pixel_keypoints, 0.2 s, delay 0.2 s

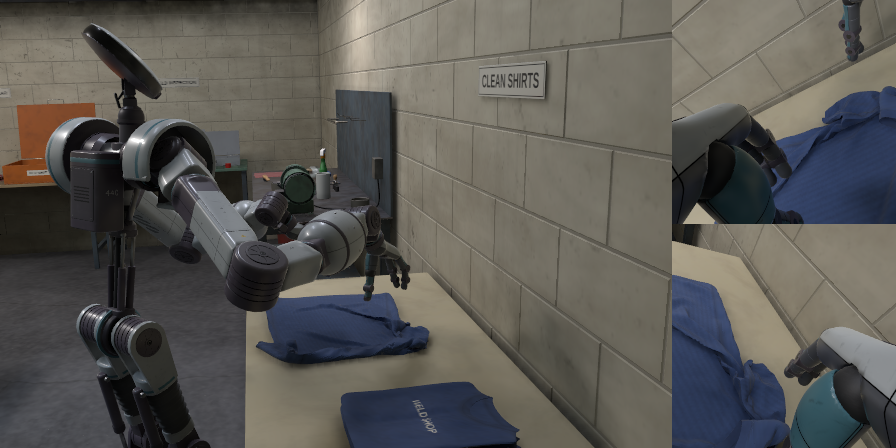R 137 185 1834, 3 97 23, 69 -18 70, 119, tips 21 -13 152, 30 128 154, 5 131 155. L -58 151 2012, 10 96 25, -93 18 -33, 40, tips 21 -28 153, 30 -88 155, 6 -89 155. Base. Camera 774, -3 -98 -22

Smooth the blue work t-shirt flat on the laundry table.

R539551510520617516559604501t500500500i500502500m500499500 L486527529479582528499576527t500500500i500500500m500500500 B500500500
